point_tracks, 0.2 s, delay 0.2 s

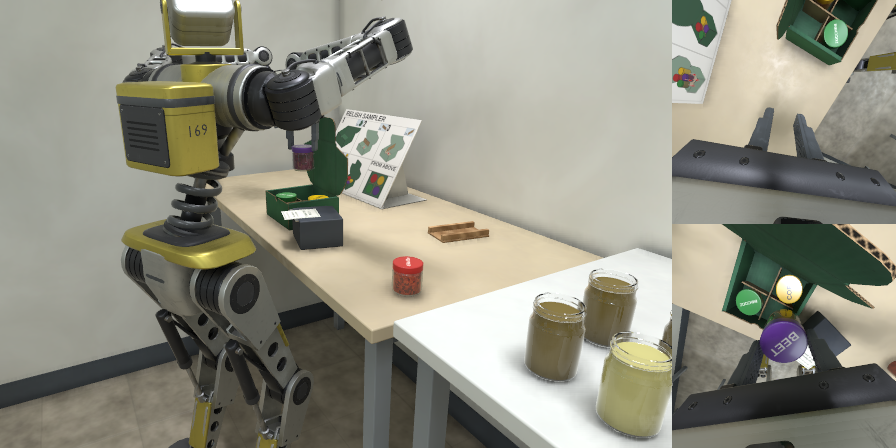R -90 -213 1328, 1 95 32, 94 11 -33, 59. L -207 -319 1575, 14 97 17, -72 22 -66, 29. Base. Camera 1250, 0 -95 -32
0: (300.5, 99.1, 1.290)
1: (288.6, 143.8, 1.341)
2: (315.2, 145.3, 1.315)
10: (264.5, 85.7, 1.554)
11: (264.6, 124.5, 1.559)
12: (276.8, 123.2, 1.591)
base: (0.000, 0.000, 0.000)

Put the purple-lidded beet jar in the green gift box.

0: (292.6, 124.1, 1.313)
1: (283.3, 167.3, 1.361)
2: (305.0, 168.7, 1.344)
10: (264.4, 85.8, 1.554)
11: (264.5, 124.6, 1.559)
12: (276.7, 123.3, 1.591)
